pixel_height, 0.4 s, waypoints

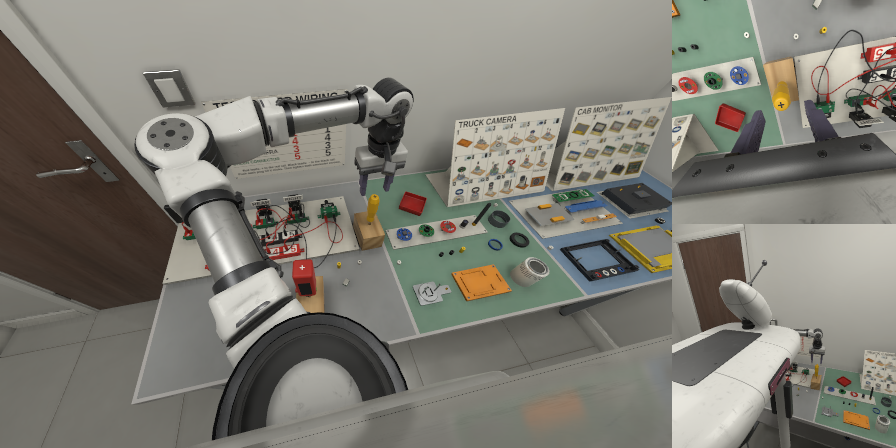R 103 426 451, 0 100 0, -97 0 -25, 56. Base. Head -11 52. Camera 654, 0 79 61, 100 0 0

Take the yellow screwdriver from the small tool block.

R374196197500500500500 B500500500 E500500
